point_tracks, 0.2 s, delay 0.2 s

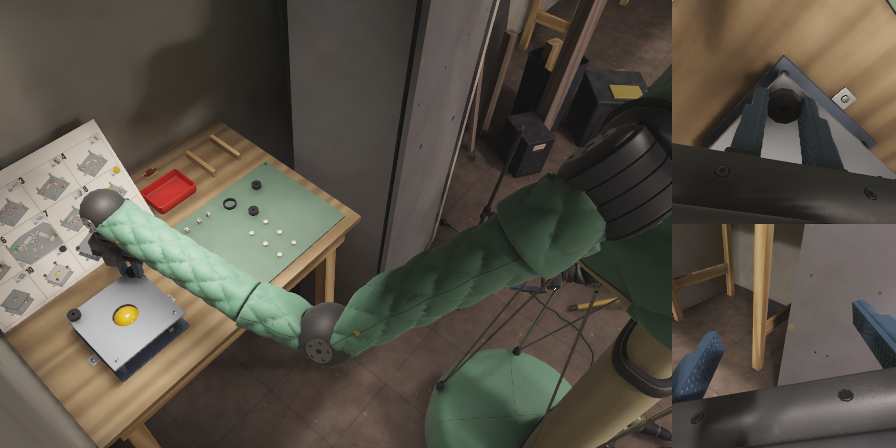R 513 122 1576, -98 -6 20, 12 -94 32, 110. L -460 105 1240, -3 63 78, 98 17 -10, 26. Base. Camera 1983, 3 -63 -78
0: (559.0, 268.8, 1.552)
1: (514.1, 287.9, 1.555)
2: (514.9, 244.0, 1.596)
10: (115.6, 237.3, 1.147)
11: (140.2, 271.5, 1.238)
12: (120.8, 267.8, 1.242)
base: (0.000, 0.000, 0.000)

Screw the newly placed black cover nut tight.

10: (115.7, 237.3, 1.147)
11: (131.4, 273.2, 1.234)
12: (129.2, 266.5, 1.245)
base: (0.000, 0.000, -0.001)
